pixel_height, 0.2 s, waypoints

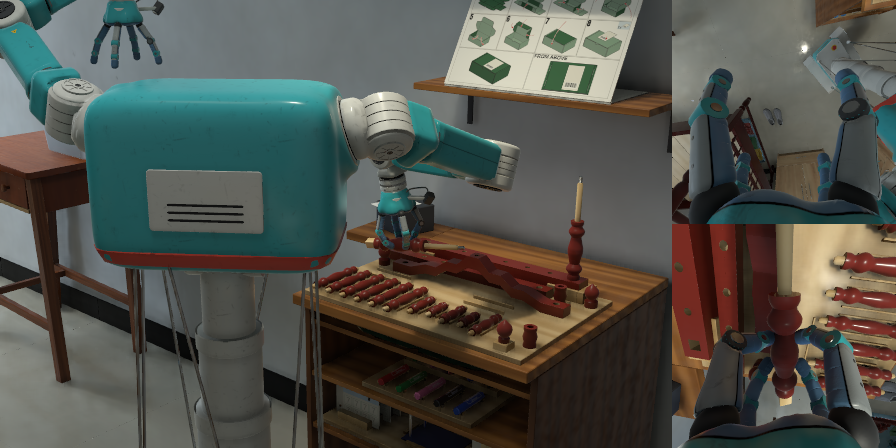R 146 648 1942, 17 99 1, -97 17 -18, 35, tips 0 -22 122, 23 0 123, 0 26 122, -25 0 123. L -463 242 2004, 0 100 0, 99 0 -11, 126, tips 0 73 123, 73 0 123, 0 -73 123, -73 0 123. Base. Camera 746, 0 30 95, 100 1 0

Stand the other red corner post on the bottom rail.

R418234110498481470485t500512495i481501491m500481492r520501491 L125058505500500500500 B500500500
